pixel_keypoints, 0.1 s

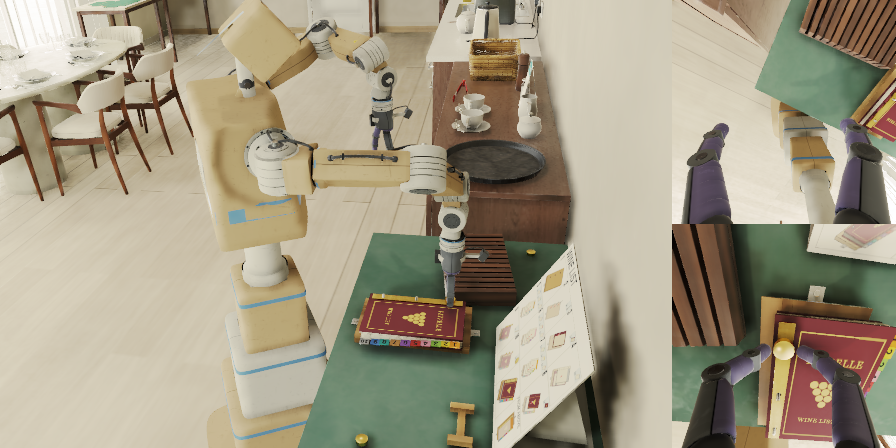R 287 183 1563, 5 87 48, -16 49 -86, 29, tips 0 -23 146, 0 23 147. L 135 -189 1783, 6 87 48, 28 45 -85, 126, tips 0 75 146, 0 -74 147. Base. Camera 1007, -6 -87 -48

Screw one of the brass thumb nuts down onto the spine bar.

R614546500608600497616613502t500500500i500500500 L545341500 B500500500
